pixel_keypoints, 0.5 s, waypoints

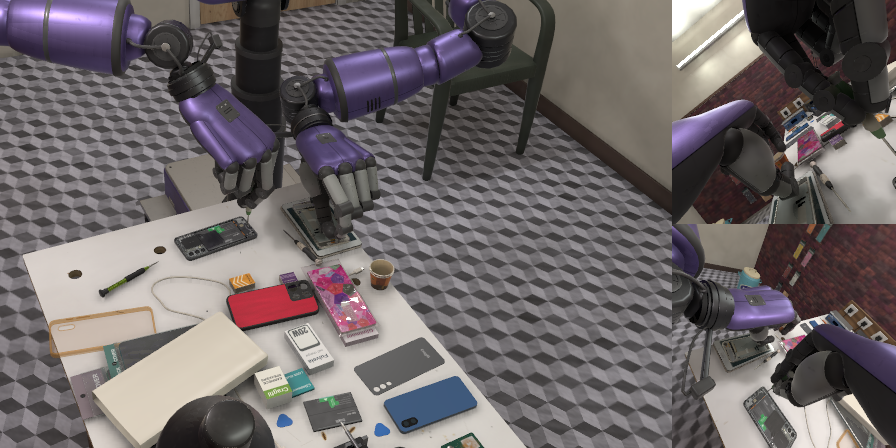R -183 -63 1636, -6 74 67, 84 40 -36, 0, tips 28 74 217, 42 90 220, 10 87 218, -18 75 98, -39 73 89. L 4 28 1643, 18 98 8, -36 0 93, 12, tips 29 -54 196, 30 -110 198, 11 -76 130, -17 -70 116, -37 -69 104. Camera 1126, 8 -77 -64

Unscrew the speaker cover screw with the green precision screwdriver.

R409381501409447502413456498t500508497i498495498m500497499r499500500l501500500 L491433500499519498504519502t500500500i500500500m500500500r500500500l500500499
